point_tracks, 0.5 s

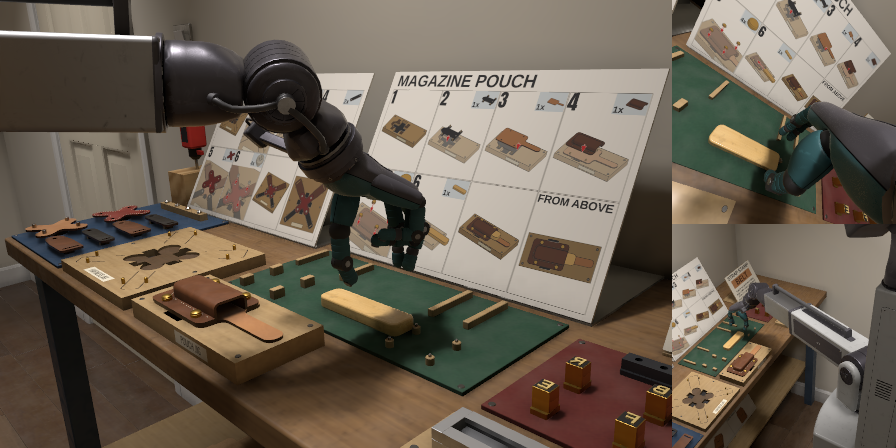R 46 45 676, 5 96 28, 84 -20 51, 56, tips 15 12 122, 23 83 123, 6 84 123, -9 31 79, -18 33 70. Base. Camera 306, -6 -96 -28
0: (372.7, 155.0, 0.643)
1: (347.9, 272.2, 0.657)
2: (404.0, 256.0, 0.696)
3: (0.015, 0.012, 0.122)
4: (0.023, 0.083, 0.123)
5: (0.006, 0.084, 0.123)
6: (-0.009, 0.031, 0.079)
7: (-0.018, 0.033, 0.070)
base: (0.000, 0.000, 0.000)

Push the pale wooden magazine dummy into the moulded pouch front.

0: (391.3, 183.3, 0.642)
1: (368.9, 301.3, 0.652)
2: (418.1, 280.9, 0.699)
4: (0.024, 0.083, 0.123)
6: (-0.009, 0.031, 0.078)
7: (-0.018, 0.032, 0.070)
